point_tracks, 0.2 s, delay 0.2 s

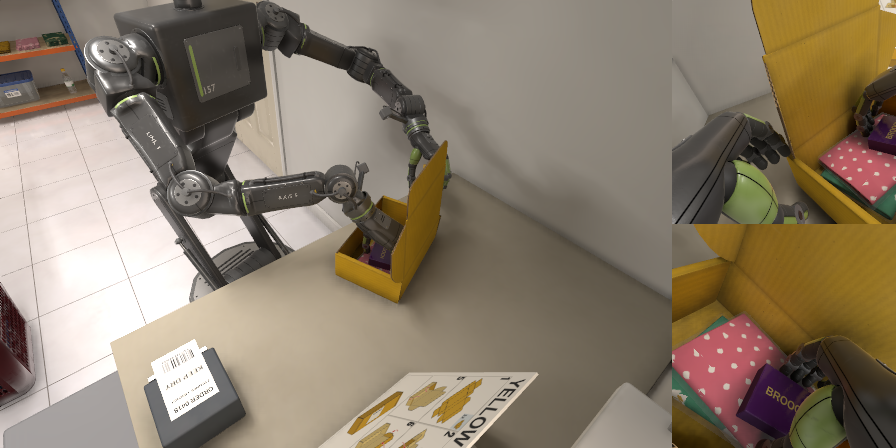R 118 70 843, 3 71 70, 95 21 -25, 69, tips 14 2 124, 21 86 125, 4 86 124, -12 89 121, -27 89 109. L 221 -96 914, -13 96 24, -58 -27 77, 50, tips 15 -14 124, 21 -79 126, 4 -80 125, -13 -80 122, -28 -82 109. Base. Camera 1460, 0 -74 -67
0: (388.8, 215.5, 0.759)
1: (366.7, 248.1, 0.854)
2: (403.3, 256.7, 0.832)
3: (0.014, 0.002, 0.124)
4: (0.021, 0.086, 0.125)
5: (0.004, 0.086, 0.124)
6: (-0.012, 0.089, 0.121)
7: (-0.027, 0.089, 0.109)
10: (429.8, 138.2, 0.885)
11: (410.7, 183.3, 0.941)
12: (431.5, 188.5, 0.887)
13: (0.015, -0.014, 0.124)
14: (0.021, -0.079, 0.126)
15: (0.004, -0.080, 0.125)
16: (-0.013, -0.080, 0.122)
17: (-0.028, -0.082, 0.109)
base: (0.000, 0.000, 0.000)

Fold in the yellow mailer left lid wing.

0: (386.8, 221.8, 0.770)
1: (365.0, 253.0, 0.865)
2: (399.9, 261.8, 0.845)
3: (0.015, 0.007, 0.125)
4: (0.021, 0.087, 0.125)
5: (0.004, 0.087, 0.125)
6: (-0.012, 0.089, 0.122)
7: (-0.027, 0.090, 0.109)
10: (426.2, 138.7, 0.879)
11: (409.6, 184.6, 0.935)
12: (430.1, 189.0, 0.881)
13: (0.015, -0.015, 0.124)
14: (0.022, -0.077, 0.125)
17: (-0.027, -0.081, 0.109)
